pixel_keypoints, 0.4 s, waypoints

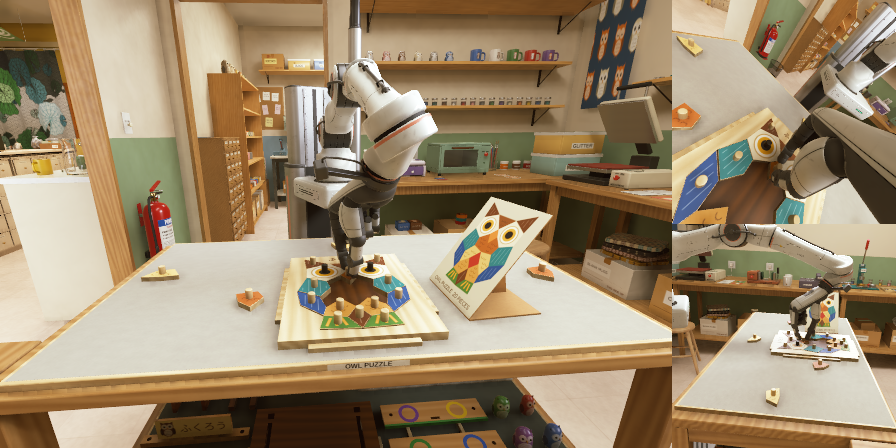R 25 79 621, 1 96 28, -35 -26 90, 4, tips 21 47 177, 23 82 178, 9 63 92, -14 60 81, -31 58 74. Base. Camera 1119, -1 -96 -27

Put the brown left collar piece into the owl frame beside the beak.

R502448473509545461496534488t501486500i499517500m500501508r500499508l500499505 B500500500
